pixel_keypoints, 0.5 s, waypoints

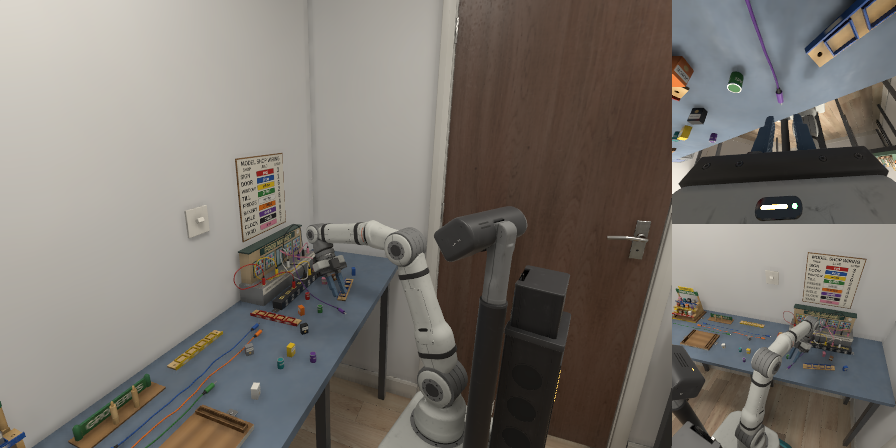R 12 238 1187, 35 91 -22, 80 -17 57, 26. Base. Camera 622, -1 -96 -27

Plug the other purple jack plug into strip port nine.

R490577510497627506508621507 B500500500
